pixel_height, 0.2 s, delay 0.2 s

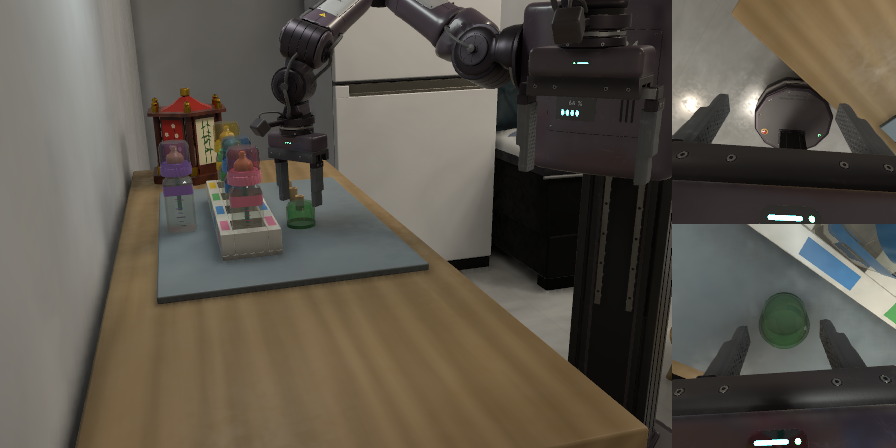R -78 315 1185, 0 100 0, -78 0 63, 72. L 254 154 669, 0 100 0, -77 0 63, 110. Base. Camera 384, -1 30 95, 100 3 0

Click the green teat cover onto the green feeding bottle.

R300209043500500500500 L581164230500500500500 B500500500
